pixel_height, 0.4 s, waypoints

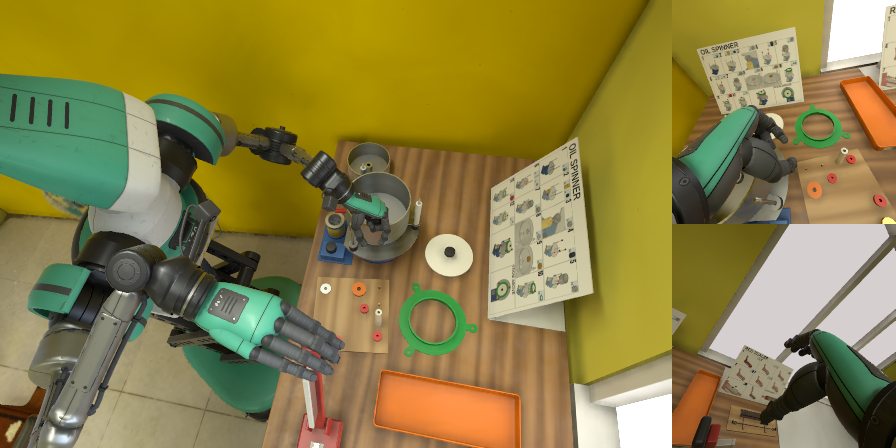R -92 558 148, 46 87 -19, 80 -50 -33, 96, tips 15 -12 123, 21 106 124, 4 106 125, -13 107 122, -28 104 102. L 14 893 464, 3 91 -42, -100 0 -7, 13, tips 15 -27 124, 15 -67 126, 7 -43 74, -10 -41 66, -22 -40 59. Base. Camera 1129, -7 86 50, 100 8 0

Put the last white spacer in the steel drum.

R300338571500500500500 L378305138499500499500t500500500i500500500m500500500r500500500l500500500 B500500500
